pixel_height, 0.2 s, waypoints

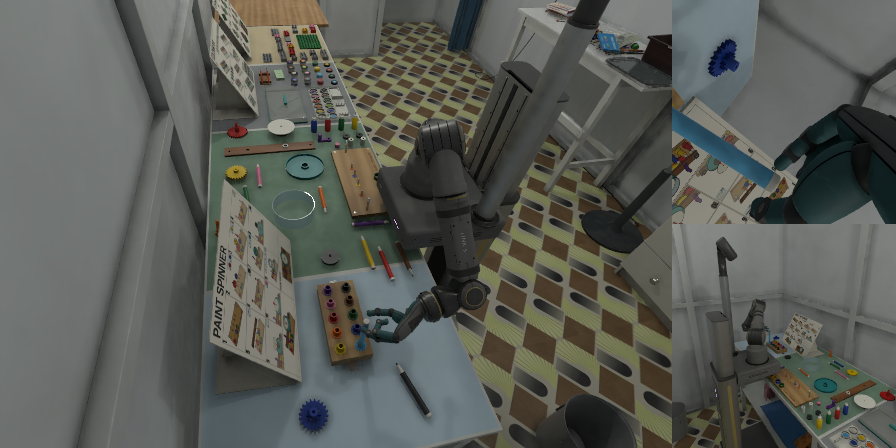R 106 705 357, -90 29 32, -34 -2 -94, 17, tips 12 19 104, 13 60 106, 5 37 62. Base. Camera 858, 4 74 67, 100 -5 0

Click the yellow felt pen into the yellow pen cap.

R371304175494512495501t500500500m500500500 B500500500
